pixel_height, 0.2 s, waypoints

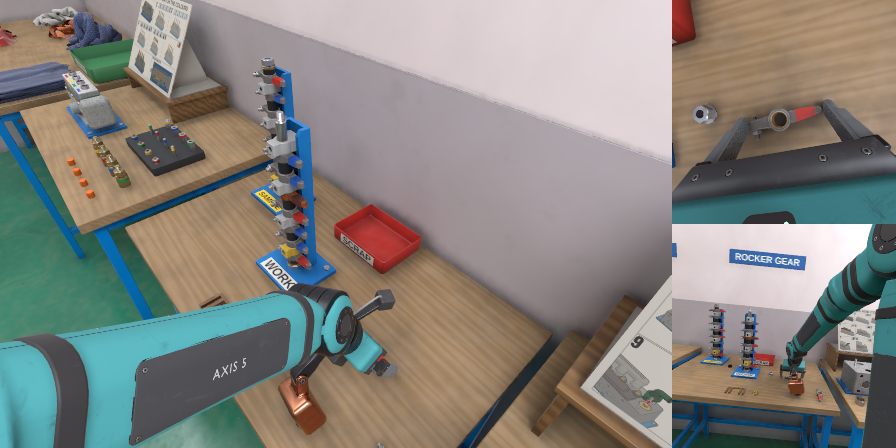R 58 614 371, 38 86 33, 64 0 -77, 104. Base. Camera 633, 0 65 76, 100 0 0

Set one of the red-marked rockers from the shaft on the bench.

R367347017499500500506 B500500500
